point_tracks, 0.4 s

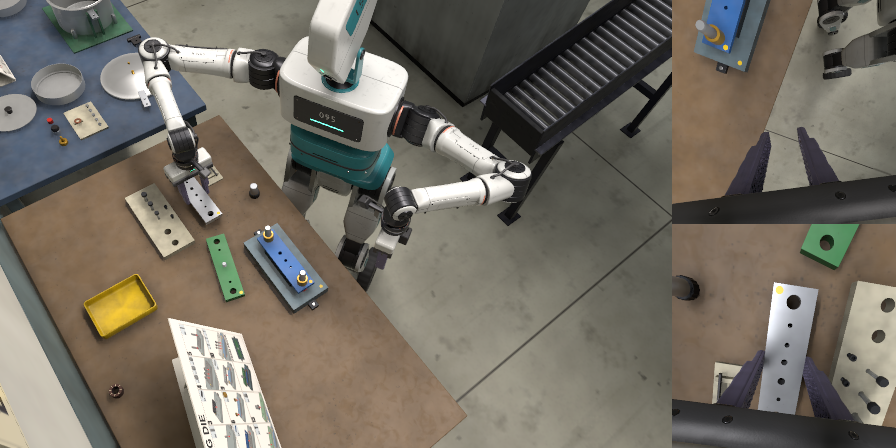R -430 -91 1675, -7 51 86, -79 50 -36, 56. L 126 87 1443, -7 52 85, 40 -77 50, 40. Base. Camera 1453, 7 -51 -86
0: (188.8, 170.2, 1.572)
1: (205.9, 187.5, 1.689)
2: (184.2, 199.4, 1.661)
10: (389.8, 233.4, 1.341)
11: (386.7, 247.0, 1.458)
12: (378.7, 265.2, 1.428)
base: (0.000, 0.000, 0.000)

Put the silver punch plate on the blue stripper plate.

0: (188.2, 168.0, 1.562)
1: (203.7, 186.6, 1.676)
2: (185.2, 196.5, 1.653)
10: (390.0, 233.3, 1.341)
11: (386.9, 247.0, 1.459)
12: (378.8, 265.2, 1.429)
